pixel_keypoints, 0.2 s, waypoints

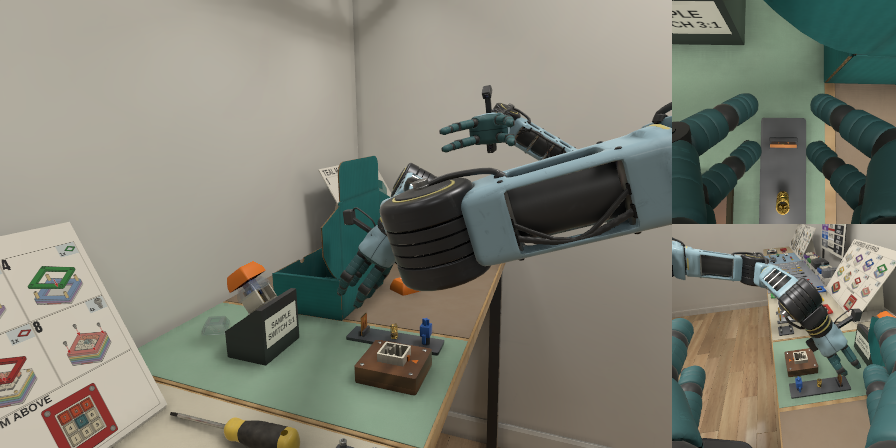R 288 -179 917, -51 32 -80, -84 1 54, 112, tips 19 -66 131, 19 66 131, -19 66 131, -19 -66 131. L 38 121 824, -43 81 40, 43 -20 88, 33, tips 19 25 131, 19 -24 131, -19 -24 131, -19 24 131. Base. Camera 378, -5 -98 -21

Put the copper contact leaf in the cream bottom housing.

R653355500673362500608373500 L551522501525592502514606502t500500500i500500500m500500500r500500499 B500500500
